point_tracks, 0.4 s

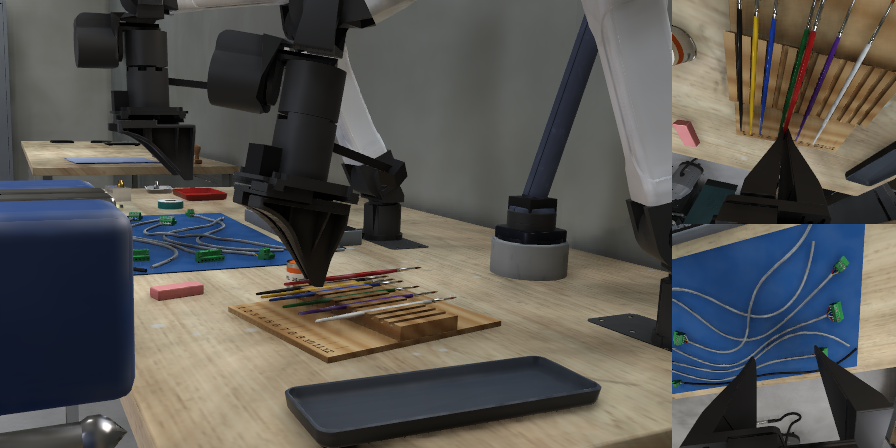R -224 -79 1025, 0 99 17, 42 15 -90, 75. L -18 49 689, -18 98 4, 58 14 -80, 3. Camera 197, 3 -99 -15
0: (178.3, 84.7, 1.005)
1: (174.1, 166.0, 1.068)
2: (188.7, 171.5, 0.983)
10: (339.1, 152.5, 0.684)
11: (323.2, 275.8, 0.680)
12: (310.3, 271.1, 0.698)

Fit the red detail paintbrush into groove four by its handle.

10: (332.2, 159.2, 0.695)
11: (316.1, 280.2, 0.693)
12: (305.1, 276.0, 0.709)
